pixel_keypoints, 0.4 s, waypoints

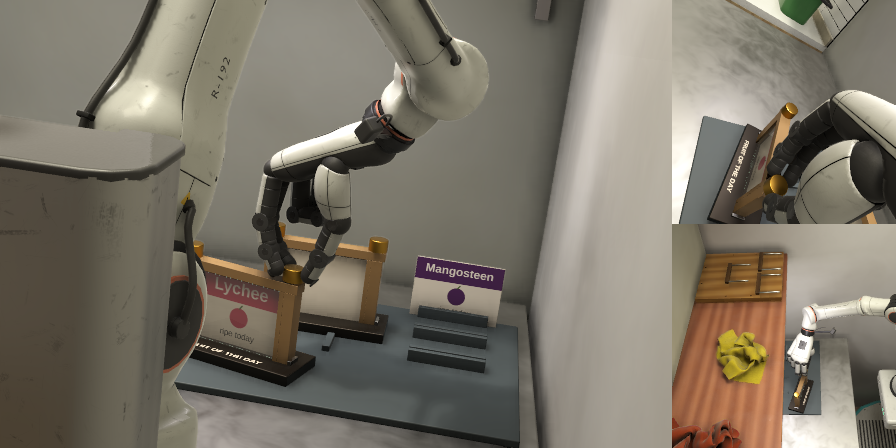R -49 47 1340, -16 95 28, -83 -28 48, 18, tips 21 45 176, 34 85 178, 9 84 178, -14 57 92, -30 56 83. Base. Camera 563, 12 -96 -27

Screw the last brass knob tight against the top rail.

R470416495461564498456554499t502515496i499493498m500494497r500500493l501501494 B500500500
